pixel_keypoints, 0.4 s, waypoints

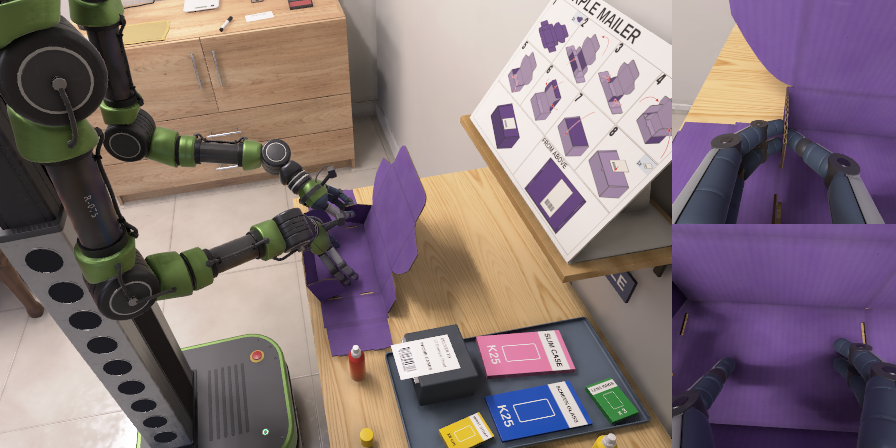R 16 88 1255, 57 53 63, 27 61 -75, 108, tips 0 -63 145, 12 62 146, -12 62 146. L 35 -33 1329, 78 38 50, 14 67 -73, 0, tips 0 7 145, 12 -7 145, -12 -7 147. Base. Camera 945, -8 -73 -68

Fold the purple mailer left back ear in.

R477519506500535500512580508t500504502i500500501m500495502 L470461509506494509506486509t500479489i500514493m500518491
